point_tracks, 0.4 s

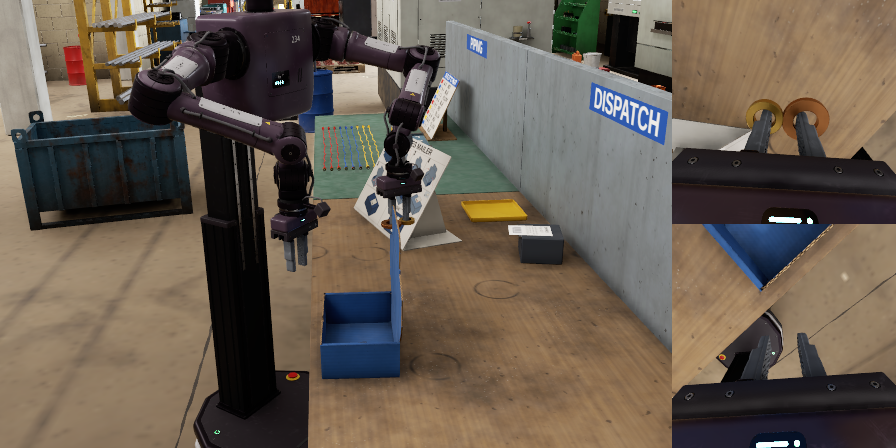R -88 88 1570, 4 94 33, -58 29 -76, 30. L 169 -12 1850, 4 94 34, -92 17 -35, 28. Base. Camera 759, -4 -94 -34
0: (292.9, 211.7, 1.530)
1: (302.8, 258.3, 1.589)
2: (288.9, 265.8, 1.551)
10: (397.9, 174.9, 1.810)
11: (390.5, 219.8, 1.842)
12: (406.4, 216.9, 1.859)
base: (0.000, 0.000, 0.000)

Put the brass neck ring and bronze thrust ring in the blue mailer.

0: (293.0, 211.8, 1.529)
1: (302.9, 258.5, 1.589)
2: (289.0, 266.0, 1.551)
10: (398.0, 174.8, 1.809)
11: (395.3, 218.9, 1.846)
12: (401.9, 217.6, 1.853)
base: (-0.002, -0.017, 0.016)
